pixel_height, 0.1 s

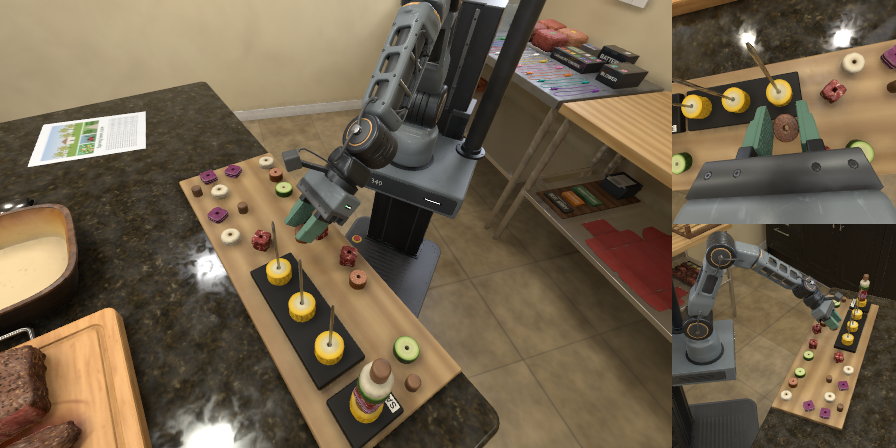R -41 428 382, -60 70 -40, -56 -1 83, 31. Base. Camera 552, 4 74 68, 100 -5 0

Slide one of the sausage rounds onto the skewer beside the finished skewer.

R311235152500500500497 B500500500
